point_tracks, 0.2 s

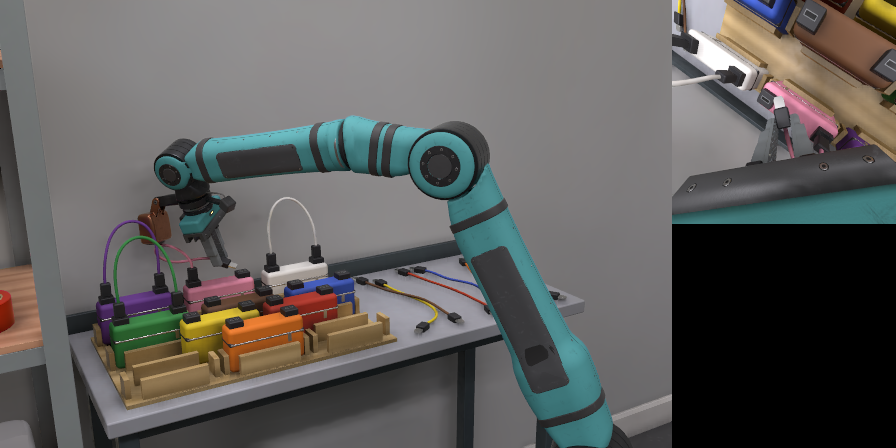R -249 70 1622, 27 85 46, -28 52 -81, 19. Base. Camera 645, -3 -96 -27
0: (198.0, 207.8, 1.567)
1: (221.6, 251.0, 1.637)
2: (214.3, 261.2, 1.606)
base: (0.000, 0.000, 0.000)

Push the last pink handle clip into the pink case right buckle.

0: (223.2, 205.9, 1.538)
1: (229.9, 243.7, 1.629)
2: (223.5, 249.0, 1.617)
